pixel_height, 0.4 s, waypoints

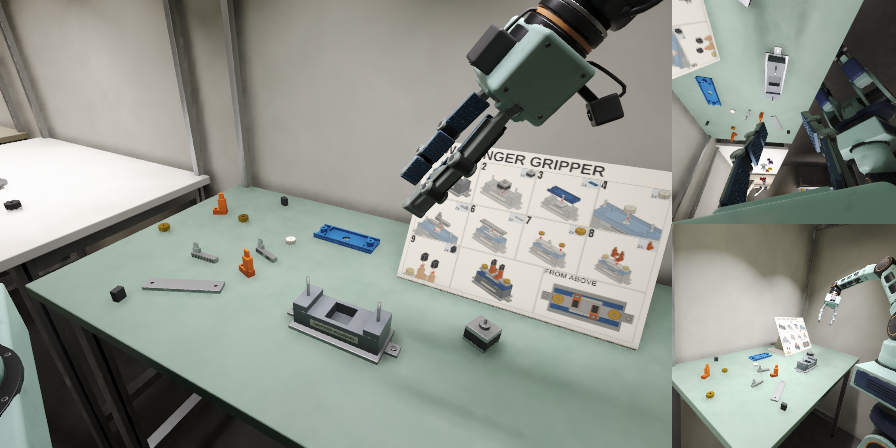R 102 154 396, -52 83 18, -11 15 -98, 62. Base. Camera 460, 1 47 88, 100 -1 0

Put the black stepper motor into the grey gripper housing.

R457215261494473455500 B500500500
